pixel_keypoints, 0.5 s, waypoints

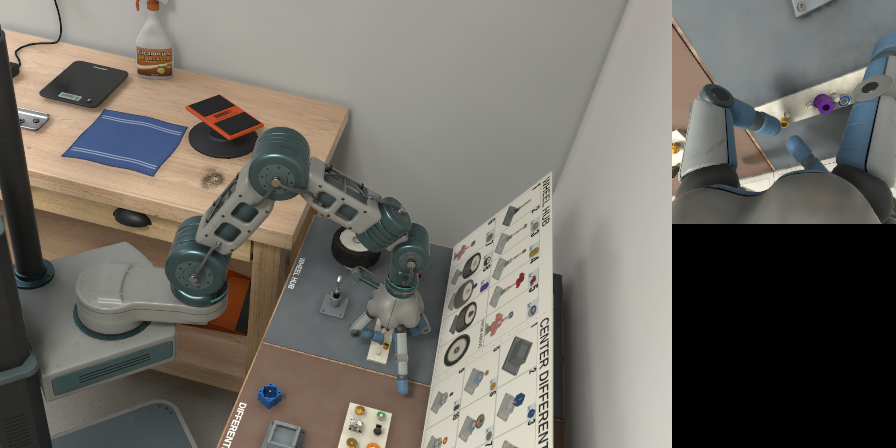R 102 244 1511, -13 77 63, 97 -2 22, 16, tips 0 -18 127, 124 0 138, 0 18 127, -124 0 138. Base. Camera 1143, 12 -77 -63

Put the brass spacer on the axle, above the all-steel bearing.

R557628510537689509557688510t500500500i499500500m500500500r500500500 B500500500
